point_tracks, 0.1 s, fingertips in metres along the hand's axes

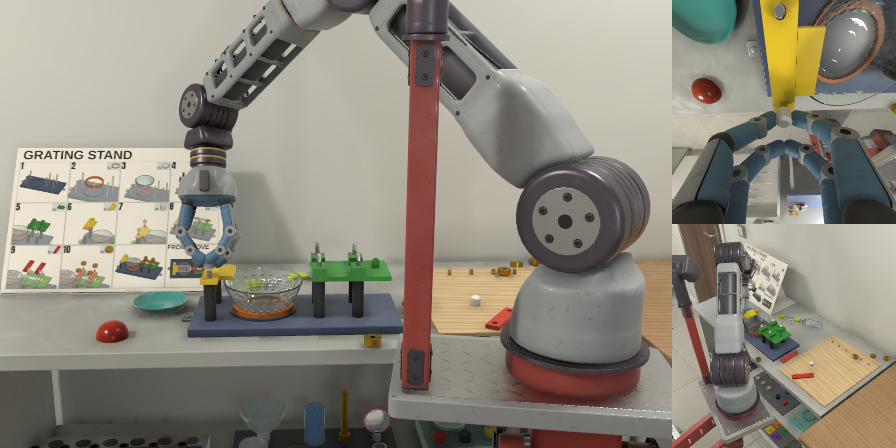R -210 56 1160, 2 99 -16, 100 -1 5, 11, tips 18 -13 146, 18 14 146, -18 6 144, -18 -6 143. Base. Camera 1281, 0 -97 -22
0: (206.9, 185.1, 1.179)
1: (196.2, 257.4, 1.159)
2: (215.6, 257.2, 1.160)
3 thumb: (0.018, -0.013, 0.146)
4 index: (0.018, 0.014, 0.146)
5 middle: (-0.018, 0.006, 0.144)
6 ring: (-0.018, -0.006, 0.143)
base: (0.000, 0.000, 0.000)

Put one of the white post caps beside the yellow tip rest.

0: (207.3, 187.8, 1.180)
1: (200.1, 260.1, 1.160)
2: (212.5, 259.9, 1.161)
3 thumb: (0.018, -0.002, 0.142)
4 index: (0.018, -0.002, 0.139)
5 middle: (-0.018, -0.003, 0.139)
6 ring: (-0.018, 0.003, 0.139)
